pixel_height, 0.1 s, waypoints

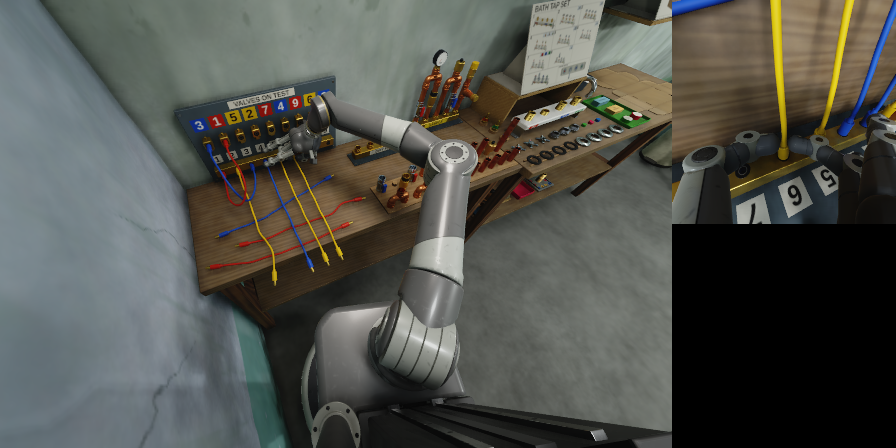R -170 638 741, -50 84 20, -83 -41 -37, 8, tips 0 -17 157, 30 111 168, 0 14 159, -30 107 171. Base. Camera 692, 0 83 56, 100 0 0

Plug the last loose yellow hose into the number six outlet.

R291156055500500500492t500512494i500491505m500481490r500499500 B500500500
